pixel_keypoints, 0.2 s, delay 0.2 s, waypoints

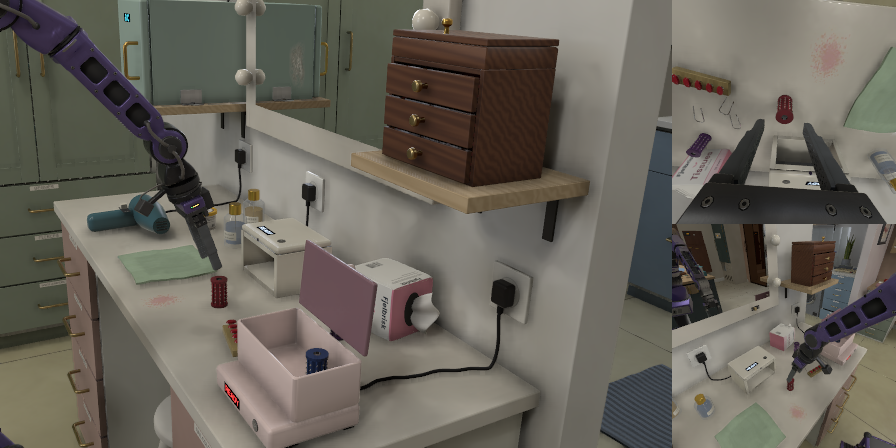R -245 64 1341, 24 86 46, -51 -29 81, 56. Camera 594, 4 -95 -31

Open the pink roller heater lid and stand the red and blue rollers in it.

R362505520388592521375572517
